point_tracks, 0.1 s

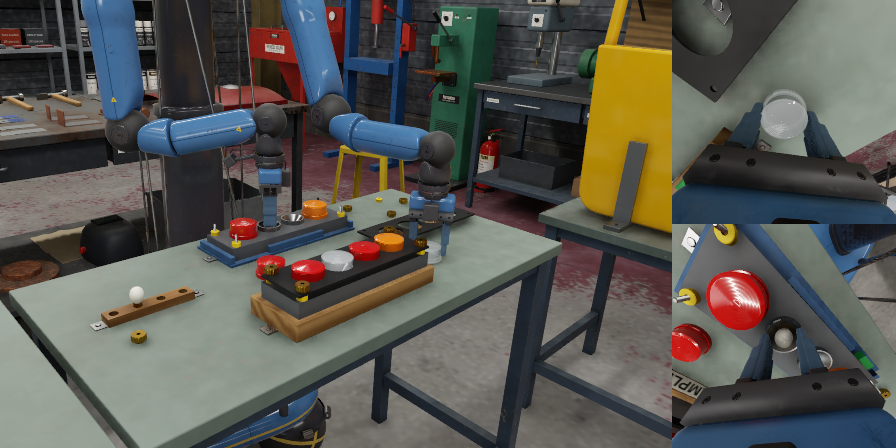R -152 -15 1338, -4 93 36, -14 -36 92, 35. L 205 52 1296, -3 94 35, 98 10 -18, 57. Base. Camera 525, 3 -94 -35
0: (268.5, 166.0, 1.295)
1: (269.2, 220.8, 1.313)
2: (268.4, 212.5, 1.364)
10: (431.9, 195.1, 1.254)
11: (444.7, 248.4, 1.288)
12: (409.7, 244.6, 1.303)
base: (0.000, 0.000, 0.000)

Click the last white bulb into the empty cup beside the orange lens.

0: (268.2, 161.4, 1.290)
1: (268.9, 216.4, 1.308)
2: (268.0, 208.3, 1.358)
10: (431.4, 189.5, 1.250)
11: (442.5, 242.9, 1.285)
12: (411.0, 239.6, 1.298)
